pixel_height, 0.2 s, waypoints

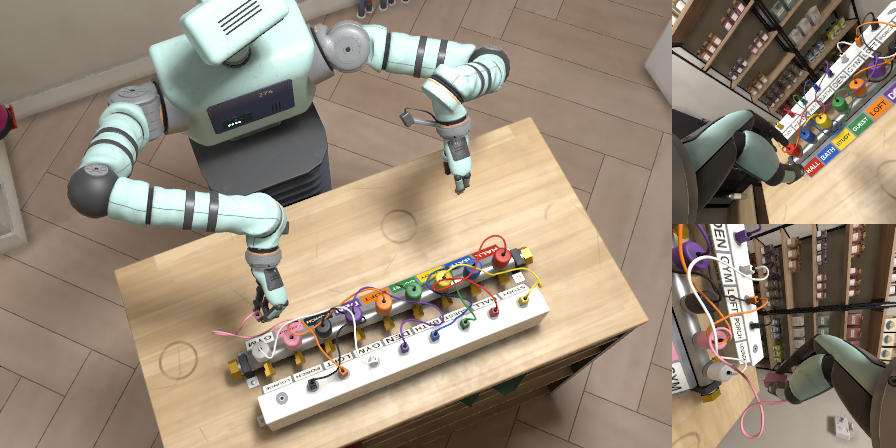R -198 1329 384, -46 82 -35, 58 -2 -82, 4, tips 12 27 104, 13 49 105, 5 38 53. L 174 1294 640, 0 100 0, -36 0 93, 19, tips 13 -17 104, 13 -62 105, 5 -36 62. Base. Camera 1572, -4 92 39, 100 4 0

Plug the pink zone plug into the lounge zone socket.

R265340230499500500496t503521492i504480491m500500500 L452179278500500500501t500500500i500500500m500500500 B500500500
